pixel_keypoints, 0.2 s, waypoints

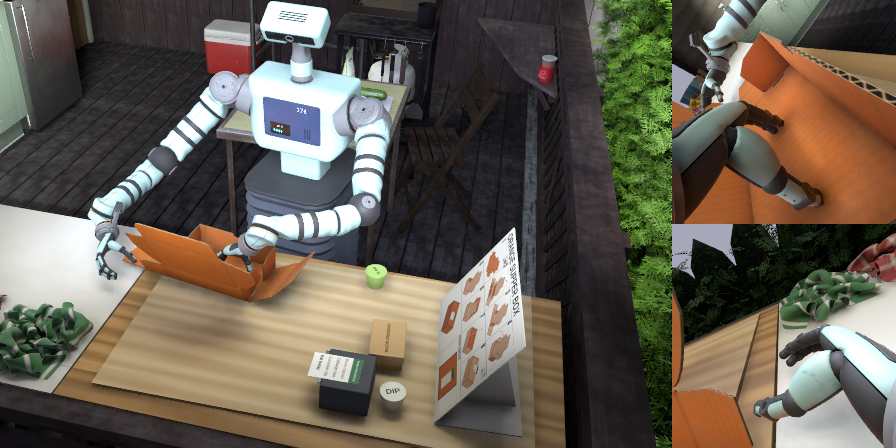R -574 116 1952, 77 61 -19, -57 52 -64, 56, tips 12 5 105, 17 74 105, 3 73 105. L -279 131 1995, -6 83 56, 93 26 -27, 81, tips 14 8 103, 18 -89 104, 3 -90 105. Base. Camera 1263, 4 -83 -56

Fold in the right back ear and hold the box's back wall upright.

R266529499308558499284583497t500499500i500501500m500500500 L398521502415581502386568502t498497500i500501500m499516501 B500500500
